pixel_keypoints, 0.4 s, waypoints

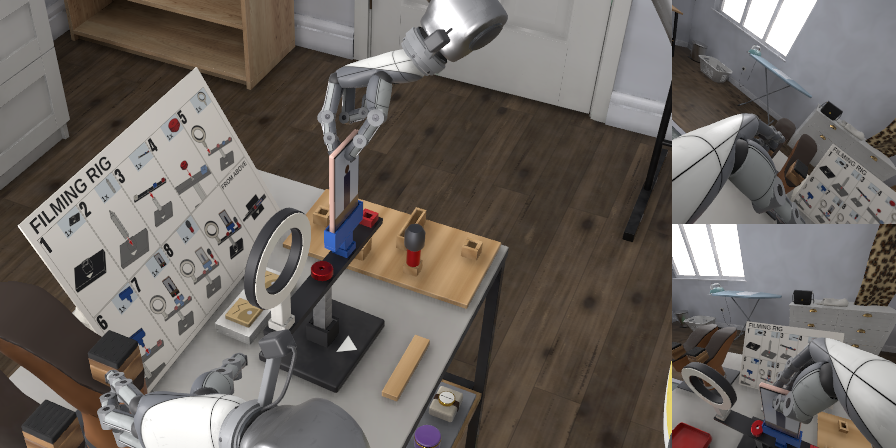R 10 -99 1278, -26 95 17, -89 -31 33, 3, tips 17 39 134, 26 59 135, 6 58 135, -11 47 60. L -157 146 968, -15 -25 96, 97 -24 9, 104, tips 9 10 133, 25 -112 135, 6 -113 135, -11 -113 131. Base. Camera 1072, 0 -76 -65

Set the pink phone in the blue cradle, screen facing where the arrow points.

R531257503513393503501387502t497515494i498493497m500493496r500499500 L340801500402696500280743500t500500500m500500500 B500500500
